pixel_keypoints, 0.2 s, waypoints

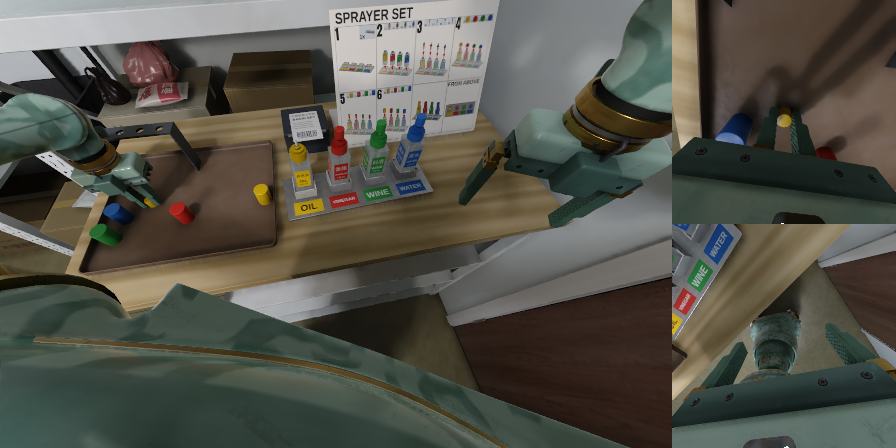R 244 -25 311, 0 51 86, 95 27 -16, 110. L -449 -57 538, 1 50 86, 97 -21 11, 18. Base. Head 18 60. Camera 458, 0 -50 -87

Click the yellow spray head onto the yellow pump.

R760360501 L265403481315458483306461487 B500500500
